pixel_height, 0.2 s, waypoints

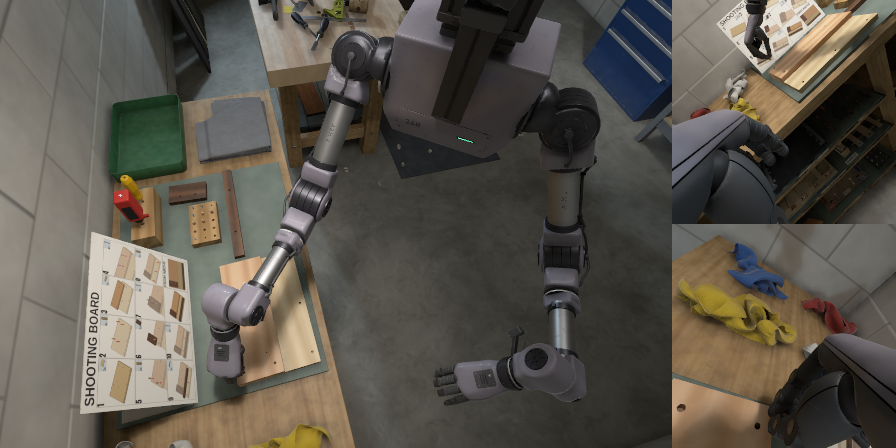R -220 1003 153, 0 100 0, -3 0 -100, 0, tips 15 40 124, 21 51 125, 5 54 125, -12 43 56, -28 40 52. L 318 948 121, 0 100 0, 100 0 8, 88, tips 15 5 124, 25 -98 126, 5 -98 125, -15 -99 122, -38 -94 107. Base. Camera 1109, 2 87 49, 100 -2 0

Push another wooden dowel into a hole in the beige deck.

R240368107500498499500t500507498i500498499m500494497r500500500l500500500 L459376161500500500501t501499500i500501500m500500500r500500500l499497499 B500500500
